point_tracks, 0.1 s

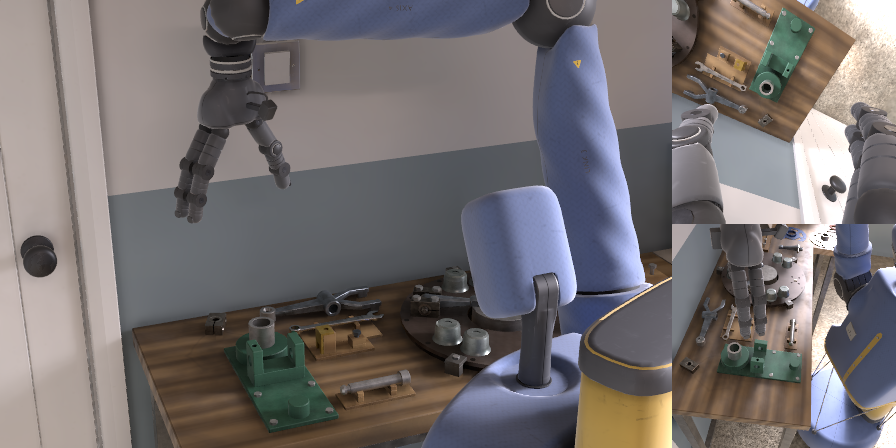R -150 -49 1590, 1 92 38, -72 27 -64, 152, tips 0 -92 177, 15 90 178, -15 90 178. Camera 877, -1 -92 -38
0: (232.1, 113.7, 1.544)
1: (278.7, 176.6, 1.645)
2: (189.6, 205.3, 1.535)
3: (0.000, -0.092, 0.177)
4: (0.015, 0.090, 0.178)
5: (-0.015, 0.090, 0.178)

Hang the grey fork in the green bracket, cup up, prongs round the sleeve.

0: (233.5, 116.2, 1.550)
1: (280.2, 178.9, 1.650)
2: (190.9, 207.3, 1.541)
